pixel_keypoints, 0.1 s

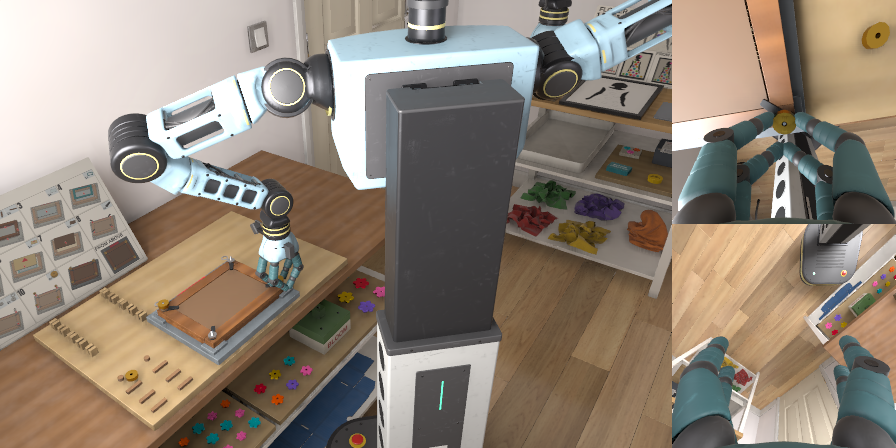R 481 -331 1340, 4 84 55, -99 11 -10, 112, tips 19 -66 131, 19 66 131, -19 66 131, -19 -66 131. L -123 131 1319, 3 83 55, 73 -40 55, 17, tips 19 17 130, 19 -16 131, -19 -6 130, -19 5 130. Base. Camera 904, -4 -83 -55

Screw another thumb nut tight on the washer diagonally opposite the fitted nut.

Rt500500500i500500500m500500500r500500500 L442520500451580498441590501t500501500i500499500m500497500r500503500 B500500500
